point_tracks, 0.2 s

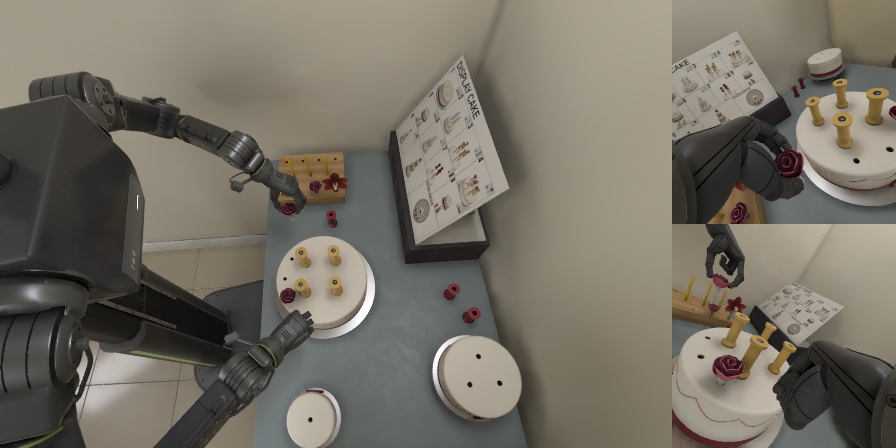R -86 226 782, 20 8 98, 68 -73 -7, 0, tips 18 37 68, 15 38 104, 5 37 62, -8 34 56, -19 32 50. L -125 -41 871, 5 69 73, -100 -2 9, 33, tips 13 -15 104, 20 -61 105, 5 -61 105, -8 -34 50, -17 -32 45. Base. Camera 953, -7 -46 -89
0: (281.7, 328.6, 0.665)
1: (296.6, 320.0, 0.783)
2: (302.2, 314.1, 0.782)
3: (0.018, 0.037, 0.068)
4: (0.015, 0.038, 0.104)
5: (0.005, 0.037, 0.062)
6: (-0.008, 0.034, 0.056)
7: (-0.019, 0.032, 0.050)
10: (280.5, 172.1, 0.784)
11: (278.7, 207.7, 0.874)
12: (298.0, 208.0, 0.869)
13: (0.013, -0.015, 0.104)
14: (0.020, -0.061, 0.105)
15: (0.005, -0.061, 0.105)
16: (-0.008, -0.034, 0.050)
17: (-0.017, -0.032, 0.045)
base: (0.000, 0.000, 0.000)

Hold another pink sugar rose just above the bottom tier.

0: (281.5, 328.8, 0.665)
1: (296.5, 320.0, 0.783)
2: (302.1, 314.2, 0.782)
4: (0.015, 0.040, 0.105)
6: (-0.009, 0.034, 0.056)
10: (278.4, 196.6, 0.749)
11: (277.4, 230.1, 0.840)
12: (291.3, 232.8, 0.833)
13: (0.013, -0.022, 0.103)
14: (0.019, -0.058, 0.105)
15: (0.005, -0.057, 0.104)
17: (-0.016, -0.032, 0.046)
